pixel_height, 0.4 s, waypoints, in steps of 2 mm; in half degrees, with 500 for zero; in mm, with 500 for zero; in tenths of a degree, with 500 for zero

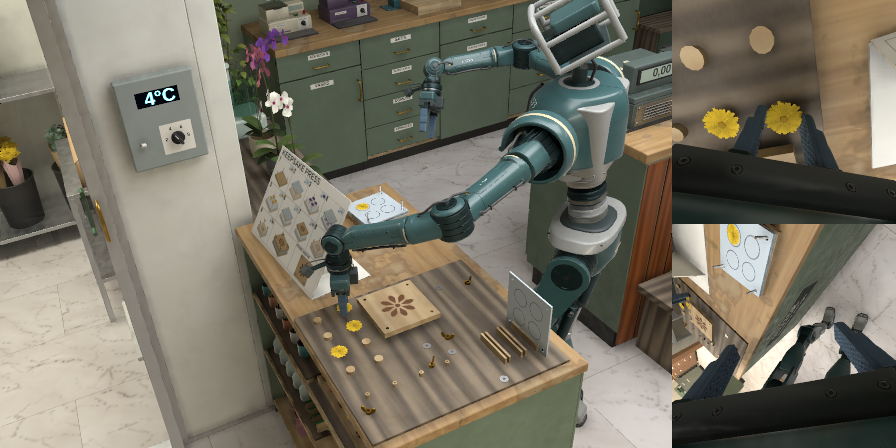R 215 965 2029, -18 82 -55, 30 57 76, 110. L -78 1140 1384, 1 100 0, 3 0 100, 39. Base. Camera 2034, -5 54 84, 100 9 0

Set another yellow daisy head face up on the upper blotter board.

R426130535 L355270491505501501497 B500500500
